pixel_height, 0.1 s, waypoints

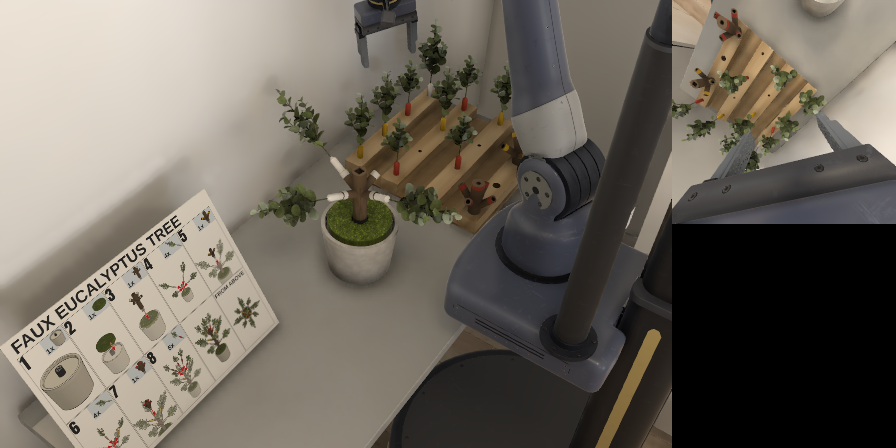R 100 860 1344, 11 99 6, -93 12 -33, 90. Base. Camera 1173, 0 71 71, 100 1 0

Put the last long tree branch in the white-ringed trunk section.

R391044308502501503500 B500499500
